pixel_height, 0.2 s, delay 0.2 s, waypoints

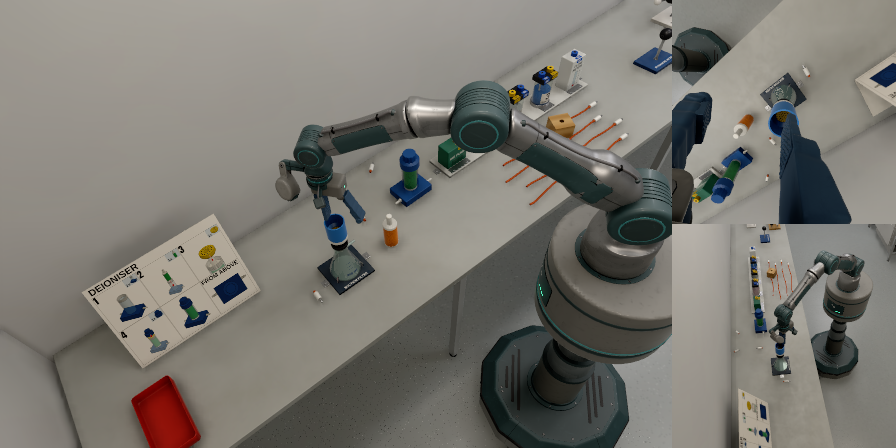R -171 1023 825, -1 100 0, -95 0 32, 80. Base. Camera 1358, -12 79 61, 99 15 0

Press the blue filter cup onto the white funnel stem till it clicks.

R332216340500500500500 B500500500
